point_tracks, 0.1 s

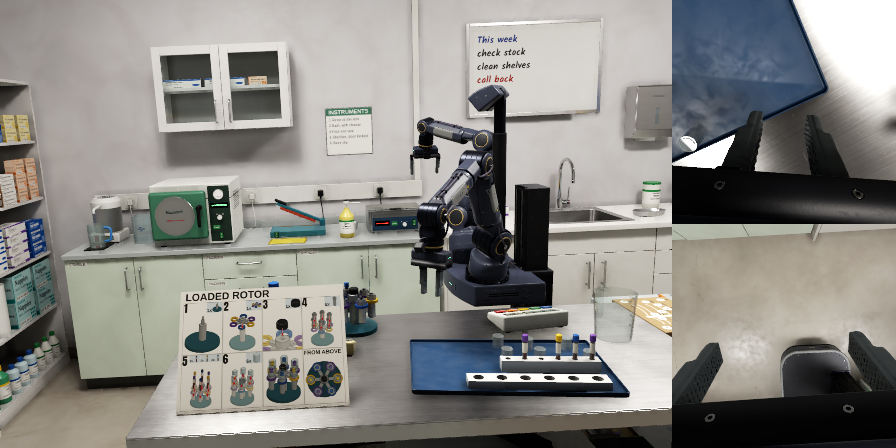R 422 -253 2612, 3 89 45, 100 -6 6, 110. L 277 195 1592, 1 99 16, -79 -9 61, 36. Base. Camera 690, -4 -98 -19
0: (424.5, 146.2, 2.558)
1: (409.9, 170.9, 2.609)
2: (436.8, 169.4, 2.616)
10: (430.7, 249.4, 1.573)
11: (421.6, 288.3, 1.609)
12: (438.8, 291.4, 1.575)
base: (0.000, 0.000, 0.000)

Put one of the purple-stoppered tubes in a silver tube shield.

0: (424.5, 146.2, 2.558)
1: (409.9, 170.9, 2.609)
2: (436.7, 169.4, 2.616)
10: (448.6, 252.7, 1.542)
11: (439.0, 292.3, 1.577)
12: (457.3, 295.3, 1.545)
